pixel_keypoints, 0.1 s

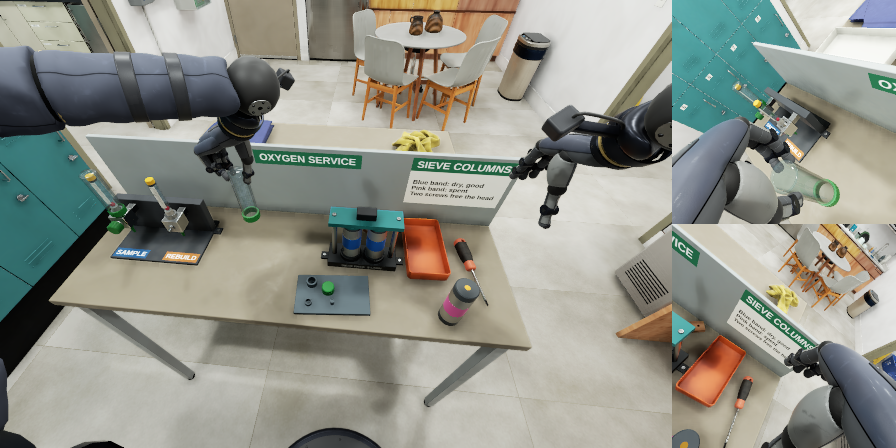R 325 -49 467, 0 67 74, 8 -74 67, 96, tips 15 -12 123, 21 106 124, 4 106 125, -13 107 122, -28 104 102. L -200 -99 567, 1 67 74, 90 32 -30, 29, tips 15 -25 124, 24 -68 125, 6 -68 125, -10 -42 56, -22 -42 51. Base. Camera 1516, 0 -67 -74

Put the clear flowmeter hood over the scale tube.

R738356501707493501680423501 L353319486382410493369404483t502480494i498512497m500510496r500500500l500500500 B500500500
